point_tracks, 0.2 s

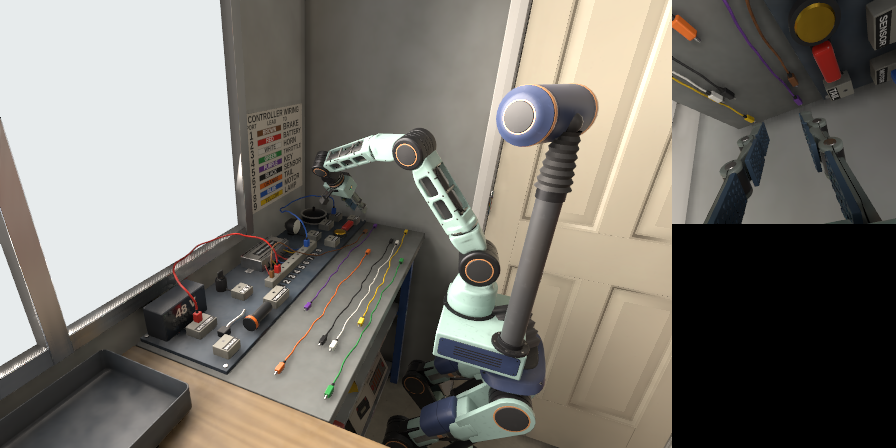R 83 -66 1472, 45 47 76, -77 -23 60, 40. Base. Camera 678, 3 -91 -40
0: (343.2, 189.3, 1.381)
1: (362.9, 207.5, 1.455)
2: (350.4, 204.4, 1.490)
base: (0.000, 0.000, 0.000)

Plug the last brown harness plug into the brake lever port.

0: (349.7, 201.5, 1.418)
1: (367.1, 214.5, 1.507)
2: (353.6, 211.6, 1.535)
